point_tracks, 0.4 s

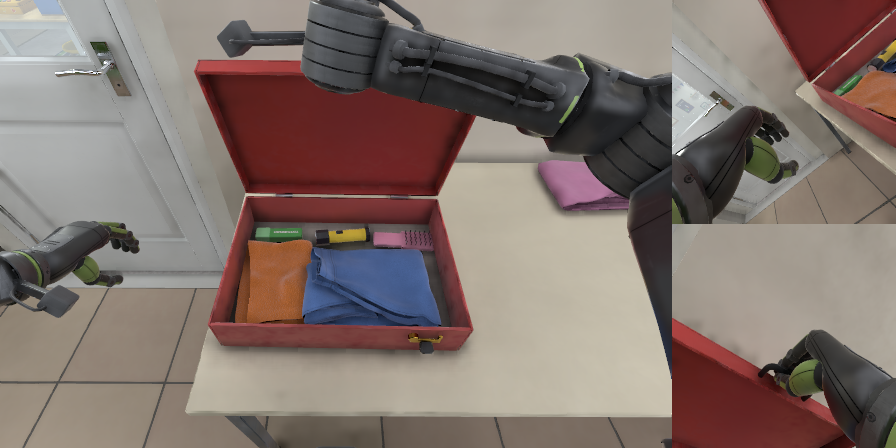R -4 -254 475, 1 2 100, 3 -100 2, 0, tips 15 39 124, 21 48 125, 4 48 123, -12 47 122, -28 53 109. L -365 66 557, 6 41 91, -17 90 -40, 40, tips 15 -19 124, 21 -74 125, 4 -75 125, -13 -75 122, -27 -77 109. Base. Head 0 48. Camera 614, 0 -67 -74
0: (330.0, -11.8, 0.356)
1: (331.8, 55.7, 0.475)
2: (332.2, 42.2, 0.476)
3: (0.015, 0.039, 0.124)
4: (0.021, 0.048, 0.125)
5: (0.004, 0.048, 0.123)
6: (-0.012, 0.047, 0.122)
7: (-0.028, 0.053, 0.109)
10: (64.9, 235.2, 0.448)
11: (114.2, 278.6, 0.545)
12: (129.4, 245.4, 0.569)
13: (0.015, -0.019, 0.124)
14: (0.021, -0.074, 0.125)
15: (0.004, -0.075, 0.125)
16: (-0.013, -0.075, 0.122)
17: (-0.027, -0.077, 0.109)
base: (0.000, 0.000, 0.000)
head: (0.001, 0.837)

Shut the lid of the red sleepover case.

0: (330.0, -9.3, 0.354)
1: (331.6, 57.6, 0.474)
2: (332.0, 44.0, 0.474)
3: (0.018, 0.052, 0.119)
4: (0.020, 0.039, 0.121)
5: (0.004, 0.047, 0.123)
6: (-0.012, 0.046, 0.122)
7: (-0.027, 0.051, 0.108)
10: (64.8, 235.1, 0.448)
11: (114.1, 278.6, 0.545)
12: (129.4, 245.2, 0.569)
13: (0.015, -0.019, 0.125)
14: (0.021, -0.074, 0.126)
16: (-0.013, -0.074, 0.122)
